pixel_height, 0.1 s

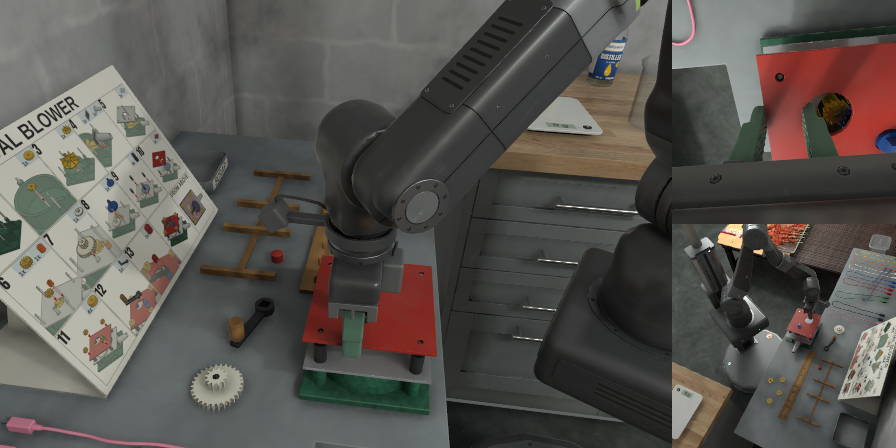R 33 414 401, 0 100 0, 12 0 99, 31. Base. Camera 514, 2 55 83, 100 -3 0

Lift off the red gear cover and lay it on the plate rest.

R353321117500500500469 B500500500
